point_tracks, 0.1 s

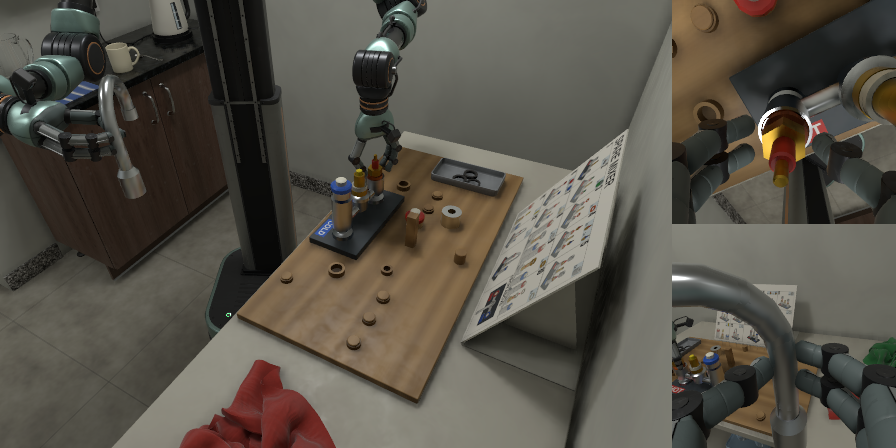R -342 -130 723, 97 23 -5, -19 63 -76, 13, tips 0 -15 144, 12 15 145, -12 14 145. L 89 -130 1093, 7 75 66, -87 36 -33, 41, tips 0 29 145, 12 -29 147, -12 -29 147. Base. Camera 717, -3 -77 -64
0: (34.9, 119.9, 0.729)
1: (115.1, 132.0, 0.735)
2: (103.4, 142.5, 0.711)
3: (0.000, -0.015, 0.144)
4: (0.012, 0.015, 0.145)
5: (-0.012, 0.014, 0.145)
10: (373.3, 119.7, 1.014)
11: (362.6, 170.7, 1.083)
12: (385.0, 162.1, 1.103)
13: (0.000, 0.029, 0.145)
14: (0.012, -0.029, 0.147)
15: (-0.012, -0.029, 0.147)
base: (0.000, 0.000, 0.000)

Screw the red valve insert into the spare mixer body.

0: (34.7, 119.7, 0.729)
1: (112.8, 133.8, 0.730)
2: (105.6, 140.3, 0.715)
3: (0.000, 0.016, 0.125)
4: (0.012, -0.014, 0.131)
5: (-0.012, -0.015, 0.130)
10: (373.6, 119.3, 1.013)
11: (367.0, 168.7, 1.086)
12: (381.4, 163.4, 1.098)
13: (0.000, 0.017, 0.145)
14: (0.012, -0.017, 0.147)
15: (-0.012, -0.017, 0.147)
